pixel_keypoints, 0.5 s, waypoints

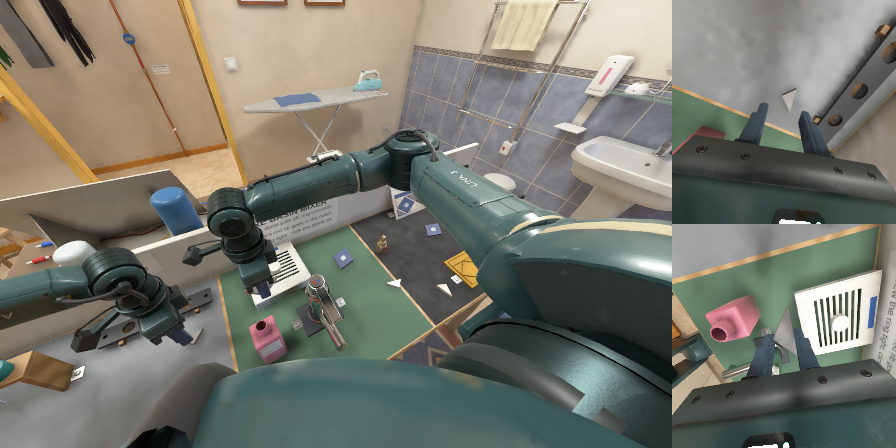R -158 133 483, 0 72 70, -48 -61 63, 28. L -329 225 478, 0 73 69, -67 -51 54, 44. Base. Camera 1407, 0 -72 -69

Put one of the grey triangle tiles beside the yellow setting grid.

R411538500428602505423580496 L317619515344642512352675513 B499500500
